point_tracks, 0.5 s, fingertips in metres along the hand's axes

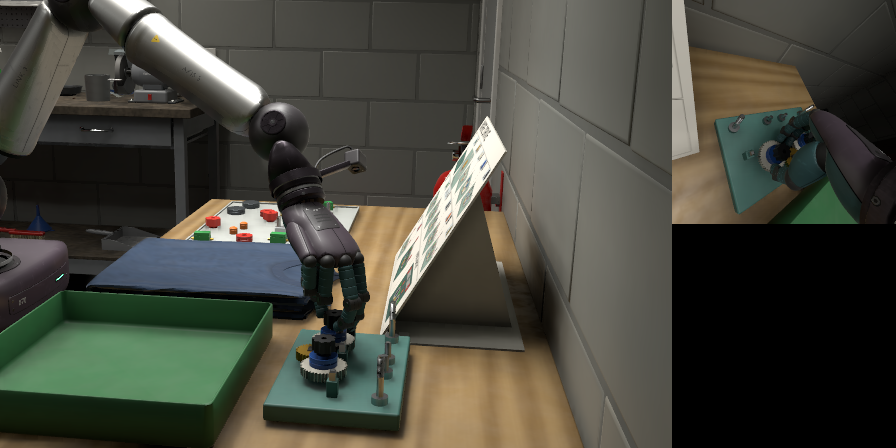R -3 110 987, -3 97 25, 56 22 -80, 33, tips 15 23 124, 24 71 125, 7 71 125, -10 40 65, -22 39 57. Base. Camera 412, 2 -97 -24
0: (336.1, 217.5, 0.958)
1: (320.8, 306.6, 1.009)
2: (345.2, 320.3, 0.966)
3 thumb: (0.015, 0.023, 0.124)
4 index: (0.024, 0.071, 0.125)
5 middle: (0.007, 0.071, 0.125)
6 ring: (-0.010, 0.040, 0.065)
7 little: (-0.022, 0.039, 0.057)
base: (0.000, 0.000, 0.000)

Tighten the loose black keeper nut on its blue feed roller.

0: (335.3, 216.4, 0.957)
1: (311.1, 311.1, 0.989)
2: (354.8, 314.2, 0.982)
5 middle: (0.007, 0.072, 0.125)
6 ring: (-0.010, 0.040, 0.066)
7 little: (-0.021, 0.039, 0.060)
